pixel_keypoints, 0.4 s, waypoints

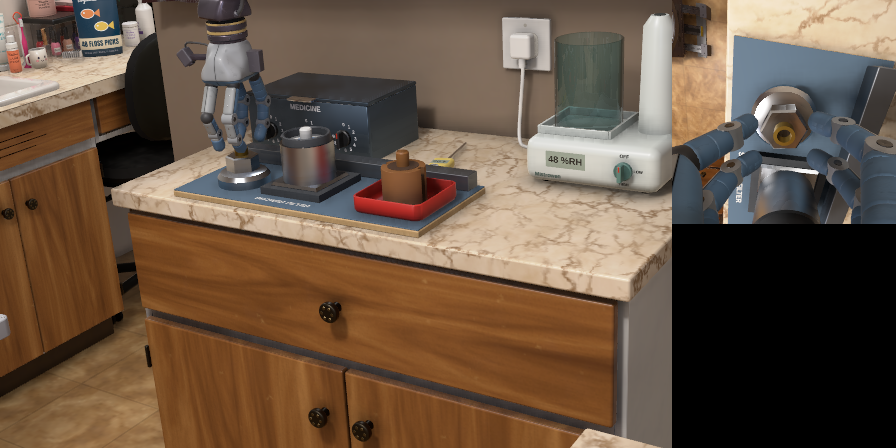R -147 -132 1609, 8 93 36, 42 -36 83, 42, tips 18 -29 146, 18 29 146, -18 28 147, -18 -28 146. Camera 517, -8 -93 -35

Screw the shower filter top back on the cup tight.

R396283507394408505416389507t500499500i500503500m500503500r500497500
